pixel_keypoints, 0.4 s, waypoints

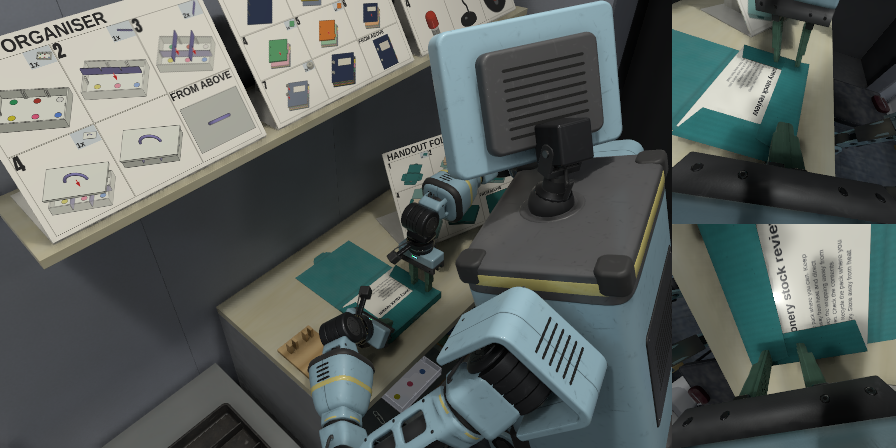R 227 157 1409, 11 80 59, -69 -36 62, 36. L 125 244 1298, 55 7 83, 76 37 -53, 0. Base. Camera 1063, -6 -77 -63

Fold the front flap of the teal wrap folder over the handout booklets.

R583535501592594501576581501 L525659507554656505545648508 B500500500
